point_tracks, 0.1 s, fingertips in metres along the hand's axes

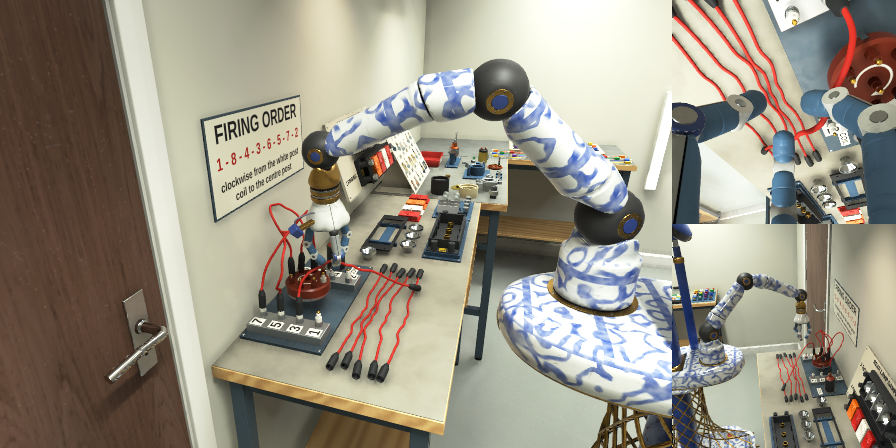R -9 77 965, 8 87 49, -30 -45 84, 30, tips 0 -23 146, 20 11 146, -20 11 147. Base. Camera 623, -3 -93 -37
0: (326.1, 210.0, 0.906)
1: (334.4, 264.4, 0.943)
2: (327.8, 252.6, 0.986)
3 thumb: (0.000, -0.023, 0.146)
4 index: (0.020, 0.011, 0.146)
5 middle: (-0.020, 0.011, 0.147)
base: (0.000, 0.000, 0.000)

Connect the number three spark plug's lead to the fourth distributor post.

0: (334.3, 212.8, 0.926)
1: (347.6, 263.9, 0.968)
2: (335.8, 254.1, 1.006)
3 thumb: (0.000, -0.023, 0.147)
